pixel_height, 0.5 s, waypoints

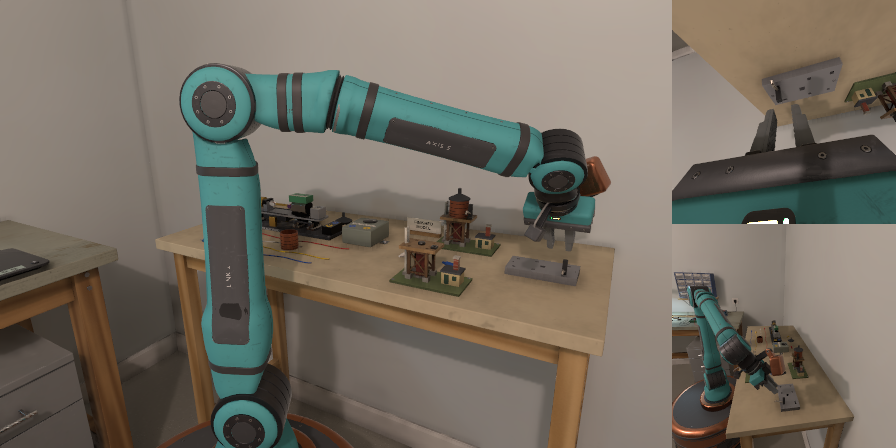R 432 299 833, 35 80 49, -81 0 58, 22. Camera 396, -1 28 96, 100 3 0

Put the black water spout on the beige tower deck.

R564263041500494500500
